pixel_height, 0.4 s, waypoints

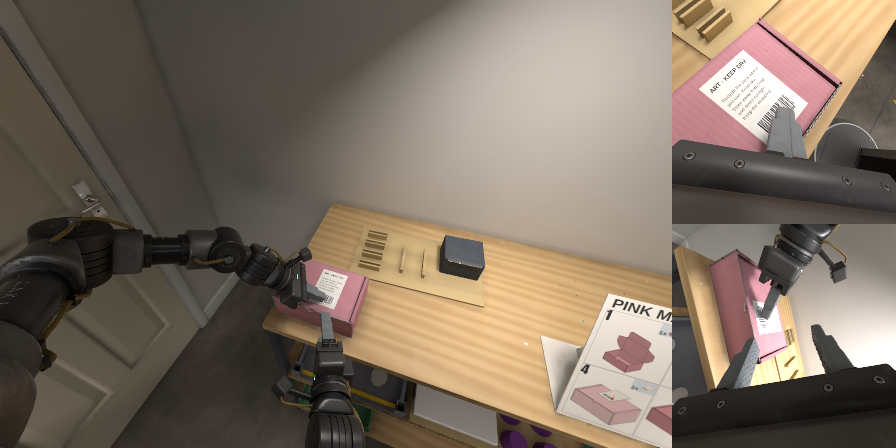R -25 572 285, -11 26 96, 10 -96 27, 64. L -42 650 421, 66 75 9, 13 0 -99, 0. Base. Camera 753, 0 68 74, 100 0 0

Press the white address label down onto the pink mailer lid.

R323330180500500500500 L319297094500500500500 B500500500
